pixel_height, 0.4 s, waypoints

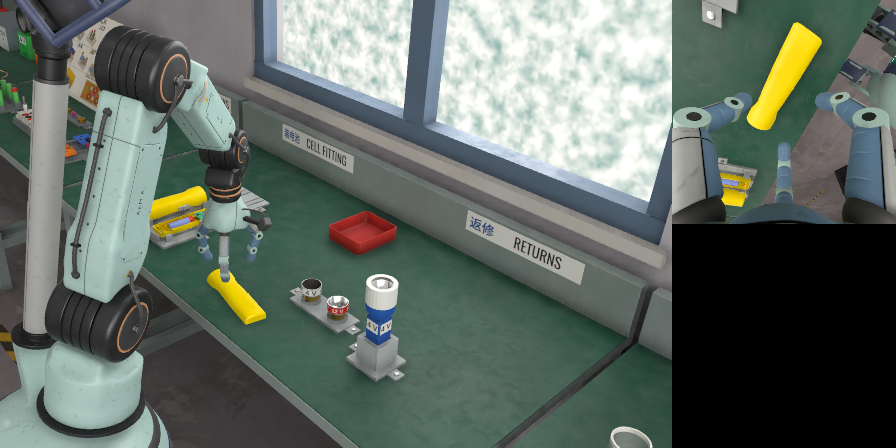R -190 775 1221, -1 100 0, -85 0 -52, 81, tips 0 -49 146, 42 24 147, -42 25 146. Base. Camera 866, 2 49 87, 100 -4 0

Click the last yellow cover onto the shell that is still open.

R231279053500499499501t500500500i500500500m500500500 B500500500
